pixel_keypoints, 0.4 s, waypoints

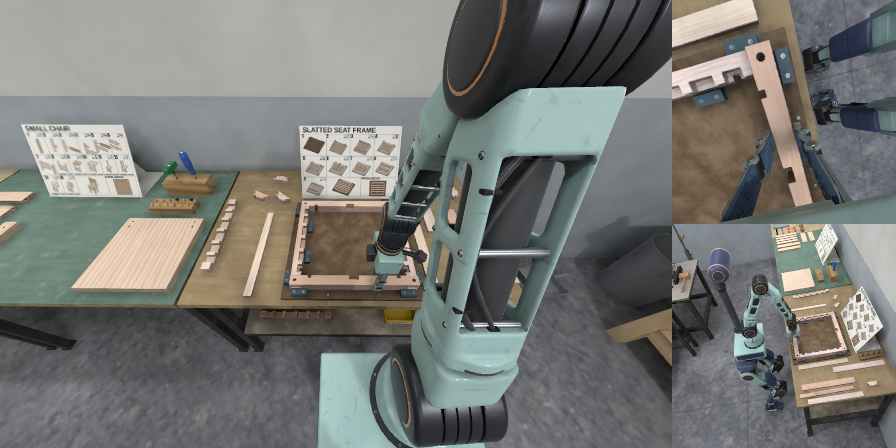R 126 171 689, -3 65 76, -1 76 -65, 31. Base. Head 0 49. Camera 689, 0 -66 -75

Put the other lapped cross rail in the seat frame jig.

R545552513538574507539592516 B500500500 E500499
